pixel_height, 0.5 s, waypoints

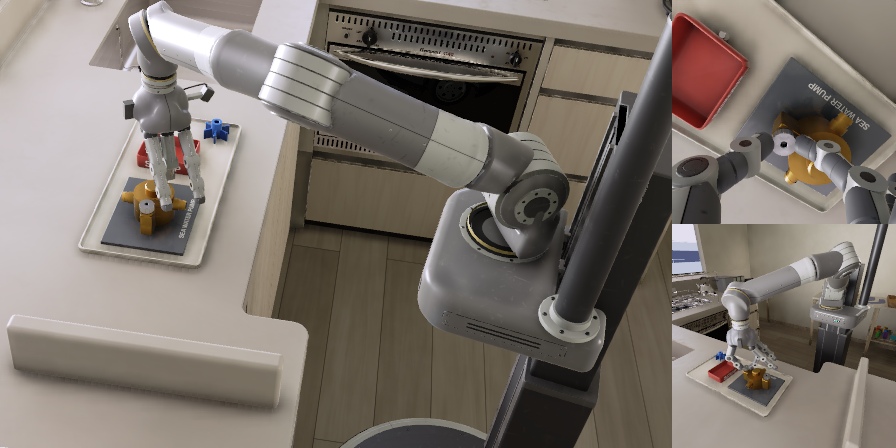R -208 1063 1334, 0 100 0, 46 0 -89, 19, tips 0 -22 175, 30 120 161, 0 20 177, -30 119 162. Camera 1150, 7 66 75, 99 -11 0

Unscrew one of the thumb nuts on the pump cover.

R159164088500393500485t500525488i500485510m500459478r500488508
